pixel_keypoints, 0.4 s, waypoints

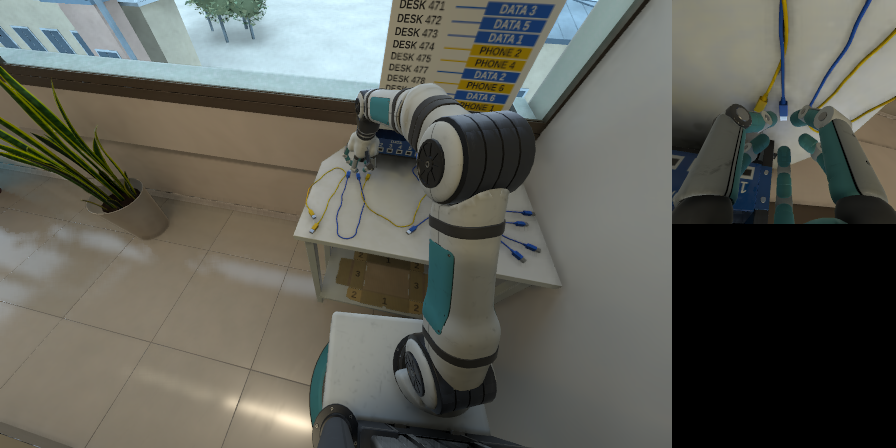R 88 -221 828, -2 38 92, -67 -69 27, 38, tips 0 -27 147, 25 -8 147, 16 22 147, -16 22 147, -26 -8 147. Base. Camera 616, 0 -58 -81

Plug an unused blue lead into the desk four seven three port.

R525397562527436552515419554t500500500i500500500m500500500r500500500l500500500 B500500500
